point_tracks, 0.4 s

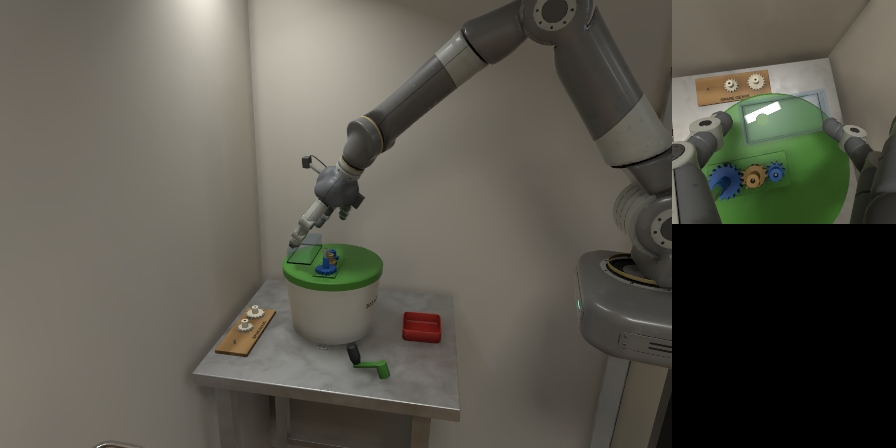R -60 10 1121, -48 71 52, 41 -34 85, 102, tips 0 -70 176, 30 121 161, 0 55 178, -30 124 157. Camera 612, 0 -95 -32
0: (333.9, 190.1, 1.059)
1: (297.9, 236.7, 1.070)
2: (320.9, 218.9, 1.173)
3: (0.000, -0.070, 0.176)
4: (0.030, 0.121, 0.161)
5: (0.000, 0.055, 0.178)
6: (-0.030, 0.124, 0.157)

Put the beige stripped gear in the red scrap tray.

0: (335.6, 192.2, 1.024)
1: (302.7, 234.5, 1.068)
2: (328.8, 222.7, 1.132)
3: (0.000, -0.055, 0.176)
4: (0.030, 0.124, 0.157)
5: (0.000, 0.036, 0.178)
6: (-0.030, 0.125, 0.157)
